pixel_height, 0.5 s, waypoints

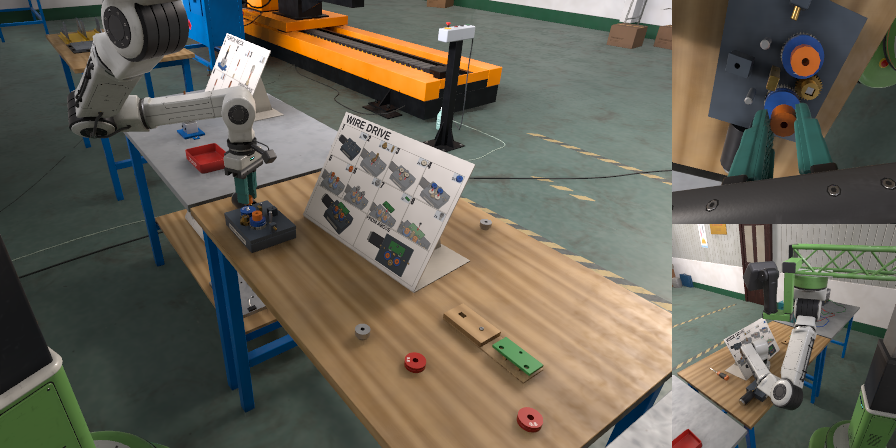R -224 593 1102, -1 100 0, -43 0 -90, 23. Base. Camera 695, 0 52 85, 100 0 0

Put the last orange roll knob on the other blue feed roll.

R246196097500500500477 B500500500
